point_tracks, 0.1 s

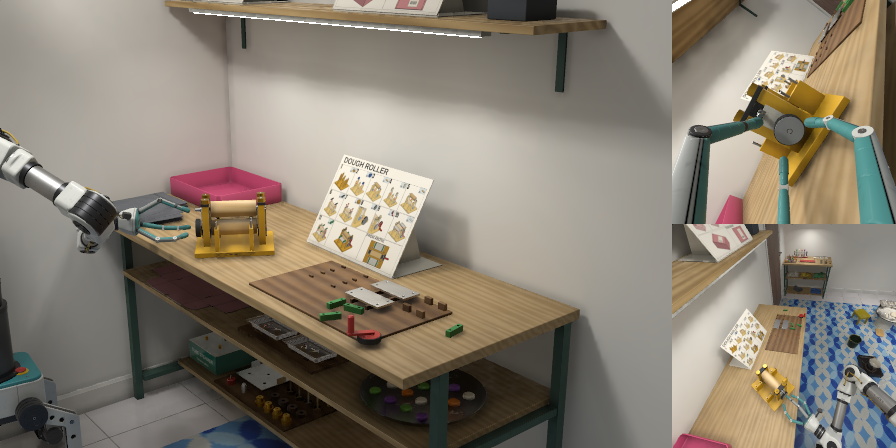R -463 1 2663, 100 5 8, -7 95 29, 71, tips 0 -43 200, 37 21 199, -36 20 199. Base. Camera 1663, -1 -96 -29
0: (145.7, 221.3, 2.653)
1: (185.4, 209.0, 2.650)
2: (184.9, 237.2, 2.677)
3: (0.000, -0.043, 0.200)
4: (0.037, 0.021, 0.199)
5: (-0.036, 0.020, 0.199)
base: (0.000, 0.000, 0.000)

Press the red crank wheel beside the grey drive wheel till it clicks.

0: (142.9, 199.7, 2.632)
1: (185.5, 200.5, 2.642)
2: (175.1, 227.0, 2.664)
4: (0.037, 0.021, 0.200)
5: (-0.036, 0.021, 0.199)
